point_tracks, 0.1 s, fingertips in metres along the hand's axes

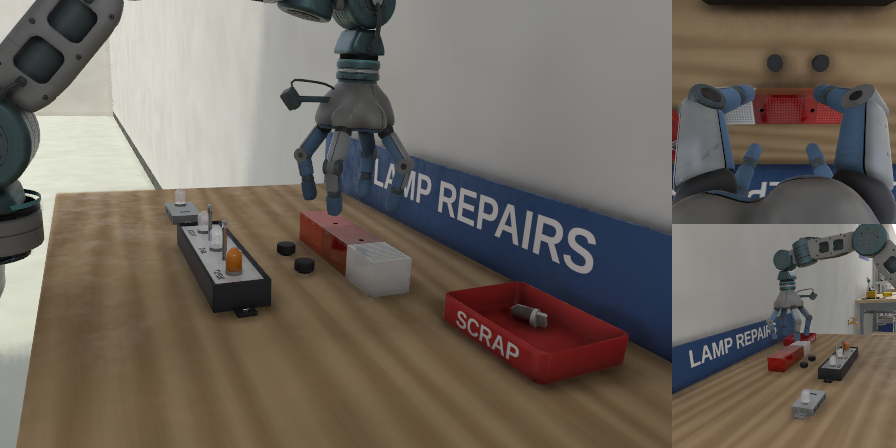R 22 -42 817, -5 96 27, 36 -23 90, 105, tips 0 -63 157, 63 0 158, 0 62 158, -62 0 157. Base. Camera 1130, 5 -96 -27
0: (355.3, 110.0, 0.784)
1: (334.9, 202.8, 0.760)
2: (363.9, 186.5, 0.873)
3 thumb: (0.000, -0.063, 0.157)
4 index: (0.063, 0.000, 0.158)
5 middle: (0.000, 0.062, 0.158)
6 ring: (-0.062, 0.000, 0.157)
base: (0.000, 0.000, 0.000)

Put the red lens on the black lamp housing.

0: (354.9, 113.3, 0.785)
1: (334.7, 206.1, 0.761)
2: (363.7, 189.3, 0.874)
3 thumb: (0.000, -0.062, 0.157)
4 index: (0.063, 0.000, 0.157)
6 ring: (-0.062, 0.000, 0.158)
